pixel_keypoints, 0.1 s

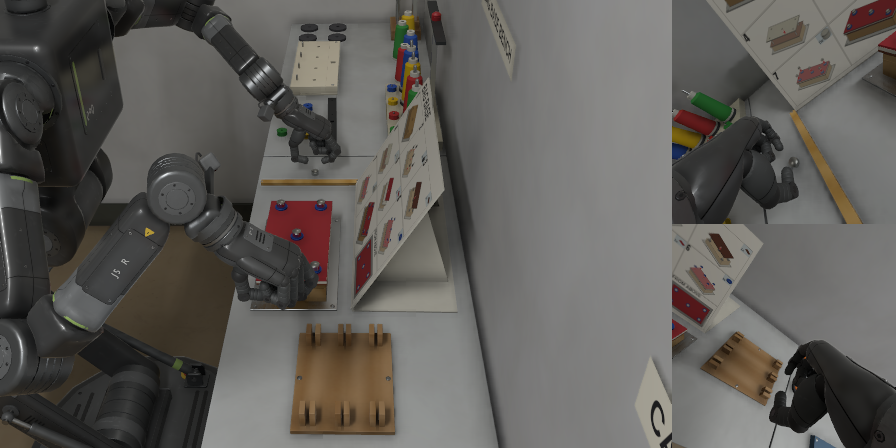R -80 107 999, 2 81 58, 100 0 -4, 15, tips 18 26 107, 17 68 108, 6 43 74, -10 40 66, -21 39 60. L -46 -131 1619, 2 81 59, -100 0 4, 15, tips 17 -26 106, 17 -68 108, 6 -44 74, -10 -40 66, -21 -39 59. Base. Camera 862, -2 -81 -58

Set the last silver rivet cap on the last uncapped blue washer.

R433509500425616500455616500t500500500i500500500m500500500r500500500l500500500 L476344504i500500500m500500500r500500500l499500499 B500500500
